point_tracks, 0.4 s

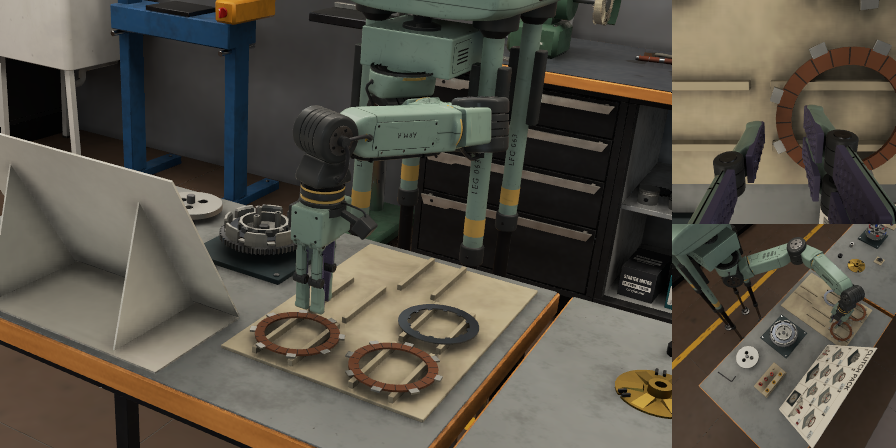R -27 103 1324, -5 92 38, -51 31 -80, 30. Base. Camera 655, 5 -92 -38
0: (320.4, 217.6, 1.278)
1: (325.5, 286.4, 1.344)
2: (307.8, 298.7, 1.304)
base: (0.000, 0.000, 0.000)

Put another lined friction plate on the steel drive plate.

0: (319.4, 235.4, 1.286)
1: (324.3, 303.0, 1.352)
2: (306.9, 315.6, 1.313)
